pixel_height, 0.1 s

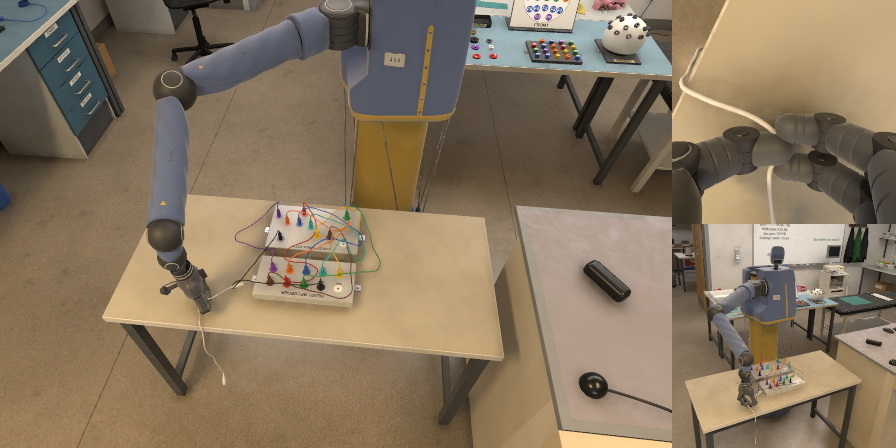R -419 1238 720, 11 99 5, -42 0 91, 0, tips 0 -5 156, 15 3 158, -15 2 157. Base. Camera 1249, 0 77 64, 100 0 0

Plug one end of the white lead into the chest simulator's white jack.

R204300011500500500500t500518487i500484489m500485491 B500500500
